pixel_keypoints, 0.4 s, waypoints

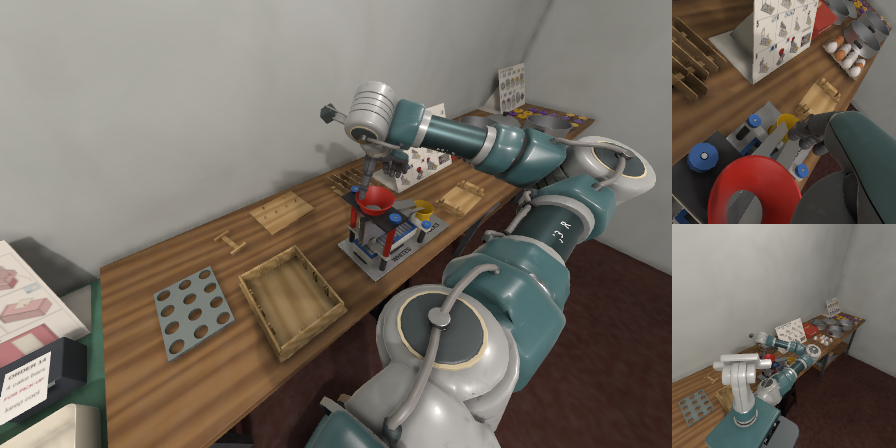R 101 -103 562, -3 69 72, 61 -56 56, 96, tips 15 -17 121, 21 111 121, 4 111 123, -13 112 119, -28 109 99. Base. Head -53 45. Camera 626, 0 -70 -71

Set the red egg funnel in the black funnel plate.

R580321389549420407577393407t500500500i500500500m500500500r500500500l500500500 B500500500
